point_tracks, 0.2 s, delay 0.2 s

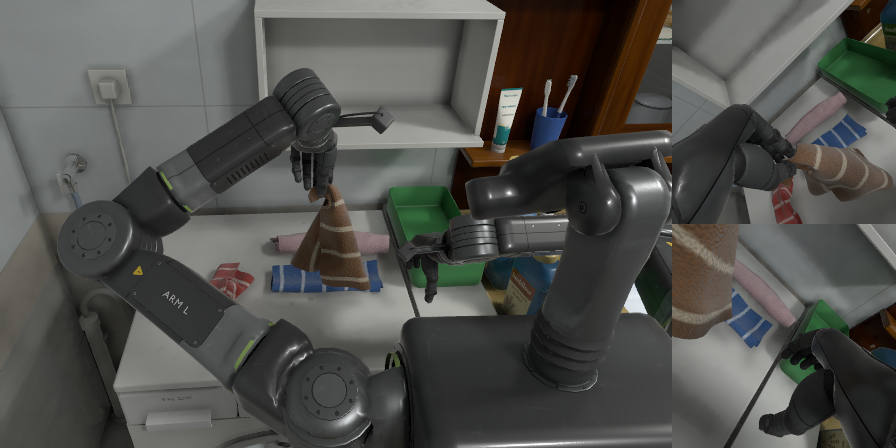R 165 108 988, -5 77 64, -24 -63 74, 75, tips 15 2 124, 21 92 125, 4 92 125, -13 92 121, -28 94 107. L -22 -65 860, -2 79 61, -7 61 -79, 0, tips 13 -36 125, 22 -51 126, 4 -50 126, -12 -47 122, -28 -49 110. Base. Camera 786, 3 -82 -58
0: (429.9, 231.9, 0.911)
1: (428.4, 296.1, 0.953)
2: (410.6, 261.4, 1.023)
3: (0.015, 0.002, 0.124)
4: (0.021, 0.092, 0.125)
5: (0.004, 0.092, 0.125)
6: (-0.013, 0.092, 0.121)
7: (-0.028, 0.094, 0.107)
10: (323.0, 120.4, 0.786)
11: (321.8, 187.9, 0.852)
12: (322.8, 181.5, 0.868)
13: (0.013, -0.036, 0.125)
14: (0.022, -0.051, 0.126)
15: (0.004, -0.050, 0.126)
16: (-0.012, -0.047, 0.122)
17: (-0.028, -0.049, 0.110)
base: (0.000, 0.000, 0.000)

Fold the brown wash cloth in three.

0: (429.8, 231.9, 0.911)
1: (428.4, 296.2, 0.953)
2: (410.5, 261.4, 1.023)
3: (0.014, 0.001, 0.124)
10: (325.4, 114.6, 0.781)
11: (324.0, 183.1, 0.846)
12: (324.8, 176.6, 0.862)
13: (0.018, -0.066, 0.113)
14: (0.019, -0.035, 0.119)
15: (0.005, -0.041, 0.121)
